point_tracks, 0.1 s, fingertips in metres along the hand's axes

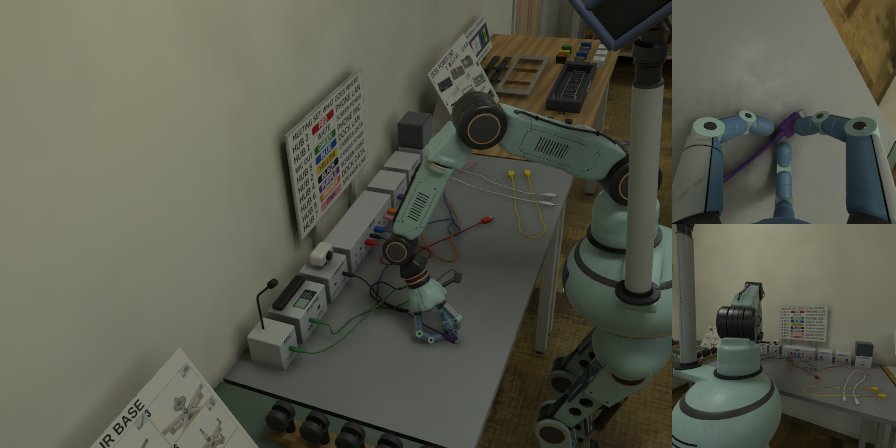R 269 270 1672, 47 87 16, -28 32 -90, 25, tips 0 -21 132, 18 10 132, -18 10 132. Base. Camera 1977, -9 -83 -55
0: (424.4, 292.4, 1.652)
1: (447.9, 330.4, 1.693)
2: (445.2, 339.2, 1.652)
3 thumb: (0.000, -0.021, 0.132)
4 index: (0.018, 0.010, 0.132)
5 middle: (-0.018, 0.010, 0.132)
base: (0.000, 0.000, 0.000)

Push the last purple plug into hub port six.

0: (424.5, 294.0, 1.655)
1: (447.6, 332.7, 1.692)
2: (445.5, 340.0, 1.658)
3 thumb: (0.000, -0.017, 0.132)
4 index: (0.014, 0.008, 0.132)
5 middle: (-0.014, 0.008, 0.133)
